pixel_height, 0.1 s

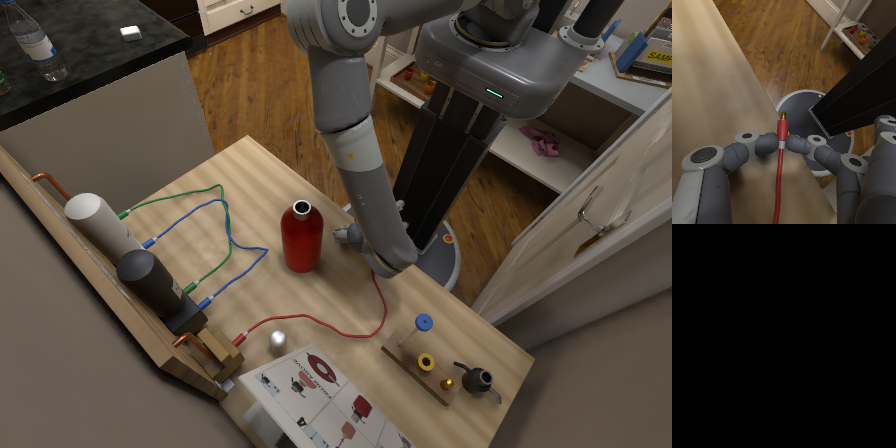R 128 782 495, -8 74 66, 95 -14 26, 7, tips 0 -19 158, 30 118 163, 0 12 161, -30 117 164. Camera 792, 7 84 54, 100 -8 0

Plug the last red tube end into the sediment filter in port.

R359225011500500500493t500506497i500494504m500489494r500498501
